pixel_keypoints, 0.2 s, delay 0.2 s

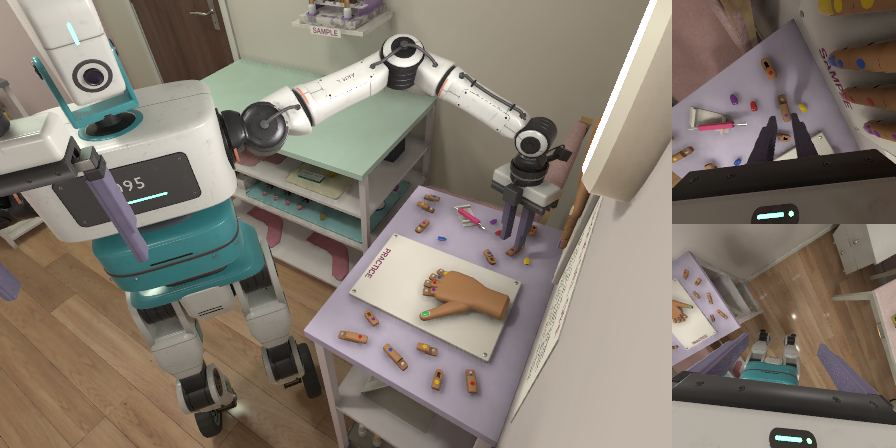R -292 48 447, 9 72 69, -94 28 -18, 128. L 407 32 917, 12 76 64, 51 51 -69, 27. Base. Camera 739, -9 -72 -69

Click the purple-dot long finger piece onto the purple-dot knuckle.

R171436500308533500169593500 L688462513687532513670517512 B500500500
